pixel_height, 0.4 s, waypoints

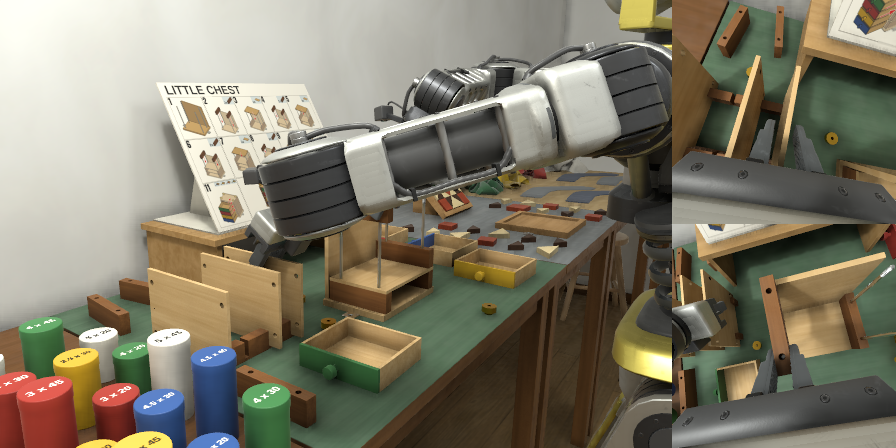R 74 193 901, -37 88 28, 60 0 80, 17. L -123 283 863, -46 82 34, 60 0 80, 26. Base. Camera 383, 0 23 97, 100 0 0

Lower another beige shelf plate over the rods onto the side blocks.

R379250119500501500483 L259270096500501500474 B500500500
